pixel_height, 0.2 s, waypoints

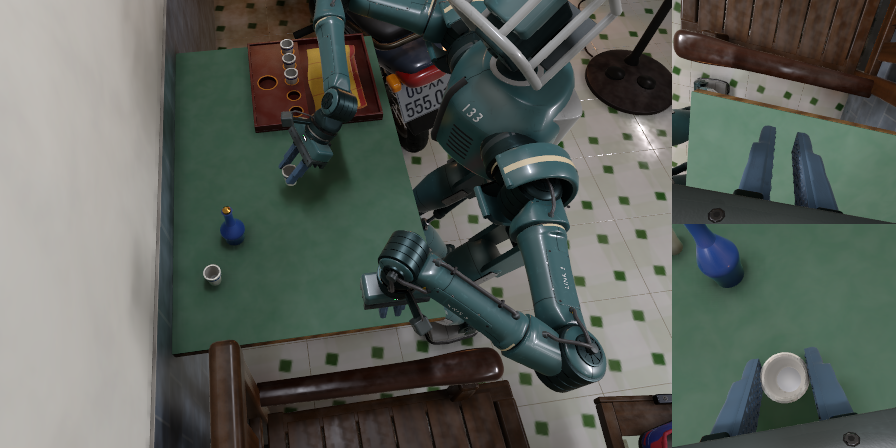R -100 982 725, -55 80 -25, -42 -1 91, 36. L 107 897 355, 0 100 -1, -99 0 -14, 16. Base. Camera 1067, 1 86 51, 100 -1 0

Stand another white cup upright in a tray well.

R287153085500504500464 L389309171 B500500500
